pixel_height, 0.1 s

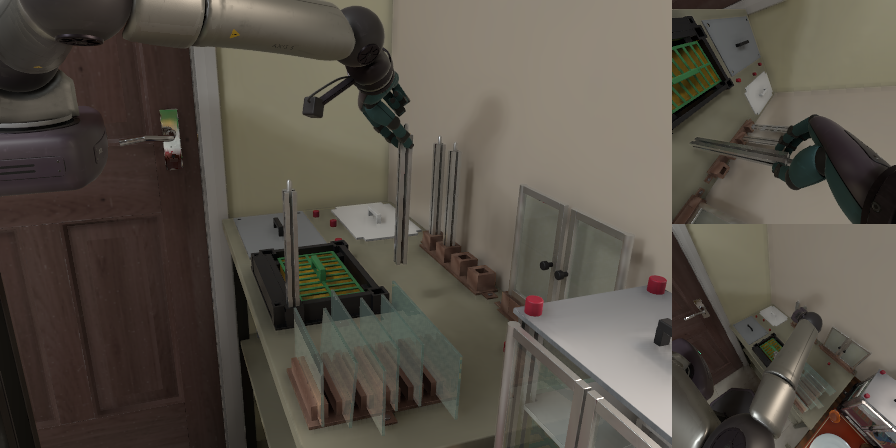R 109 205 941, 62 77 19, -29 0 96, 14, tips 15 32 124, 24 61 125, 6 60 126, -10 43 56, -22 42 51. Base. Camera 506, 0 35 94, 100 1 0

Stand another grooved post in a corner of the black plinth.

R379153284500500500487t500519494i499491497m500490496r500500500l500500500 B500500500
